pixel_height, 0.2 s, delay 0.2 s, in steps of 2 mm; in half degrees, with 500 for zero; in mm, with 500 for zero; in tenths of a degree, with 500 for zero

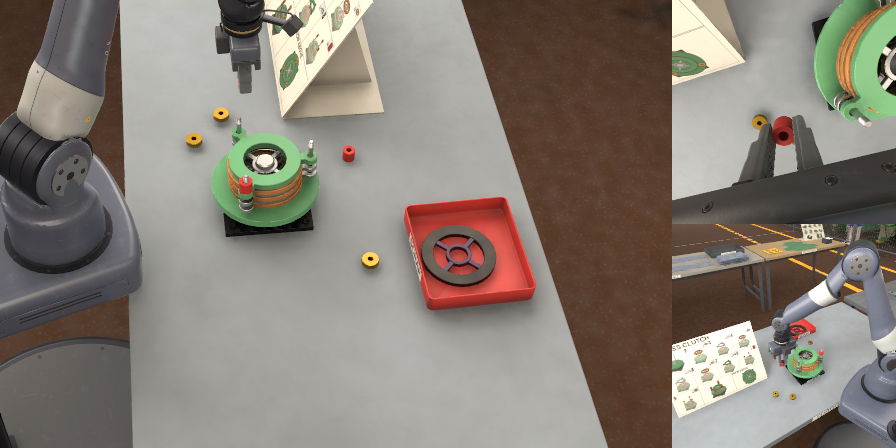R -92 1327 1416, 1 100 1, 15 1 -99, 21. Base. Camera 2277, 4 77 64, 100 -5 0

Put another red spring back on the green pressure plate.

R238093491500500500479 B500500500
